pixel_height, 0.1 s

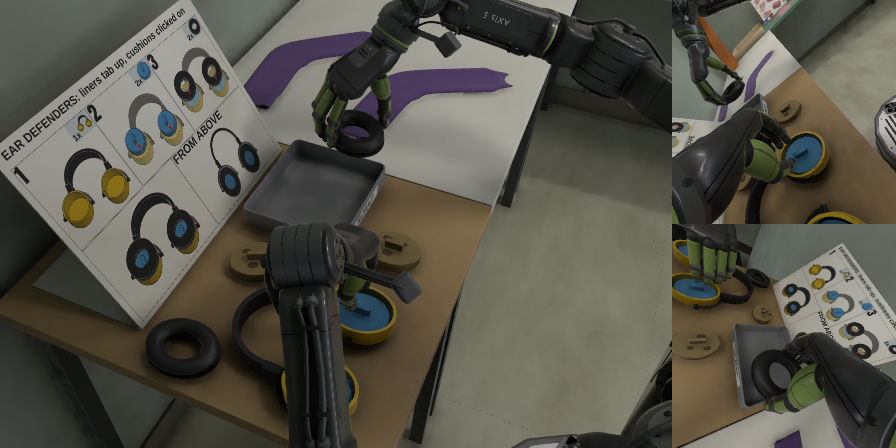R 37 630 807, 1 100 0, -90 1 -44, 76, tips 15 3 126, 21 94 126, 4 94 126, -13 91 122, -27 92 108. L 30 682 534, 2 100 7, -38 7 -92, 22, tips 15 -28 124, 21 -66 125, 4 -65 125, -13 -63 122, -28 -64 109. Camera 760, 0 72 69, 100 -1 0

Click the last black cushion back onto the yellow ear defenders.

R357144130500489500485t502538496i499475500m502488500r501496500l500501499 L324285098499501501499t500500500i500501500m500499500r500498500l500496500
